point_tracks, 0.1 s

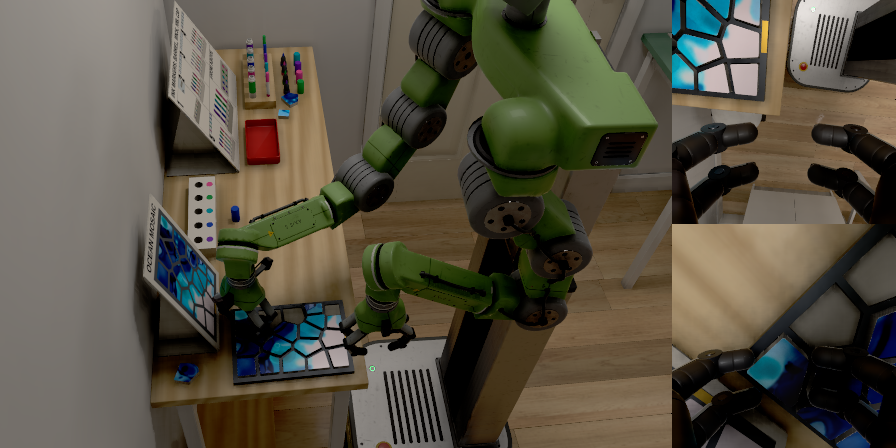R -199 211 1517, -4 66 75, 81 46 -36, 42, tips 18 -30 130, 18 29 131, -18 28 130, -18 -27 131. L 77 238 1363, -4 66 75, 98 -13 17, 40, tips 19 28 131, 18 -28 130, -18 -28 131, -18 28 130. Base. Camera 1302, 4 -66 -75
0: (241.3, 286.1, 1.427)
1: (233.9, 311.4, 1.528)
2: (255.5, 325.8, 1.505)
3: (0.018, -0.030, 0.130)
4: (0.018, 0.029, 0.131)
5: (-0.018, 0.028, 0.130)
6: (-0.018, -0.027, 0.131)
10: (379.5, 308.7, 1.273)
11: (388.6, 340.7, 1.368)
12: (359.3, 345.4, 1.358)
13: (0.019, 0.028, 0.131)
14: (0.018, -0.028, 0.130)
15: (-0.018, -0.028, 0.131)
16: (-0.018, 0.028, 0.130)
base: (0.000, 0.000, 0.000)

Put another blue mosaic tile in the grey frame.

0: (240.7, 282.5, 1.418)
1: (233.1, 308.1, 1.519)
2: (255.1, 322.6, 1.496)
3: (0.018, -0.029, 0.130)
5: (-0.018, 0.029, 0.131)
6: (-0.018, -0.029, 0.131)
10: (379.5, 308.7, 1.273)
11: (388.7, 340.7, 1.368)
12: (359.3, 345.4, 1.358)
15: (-0.018, -0.028, 0.130)
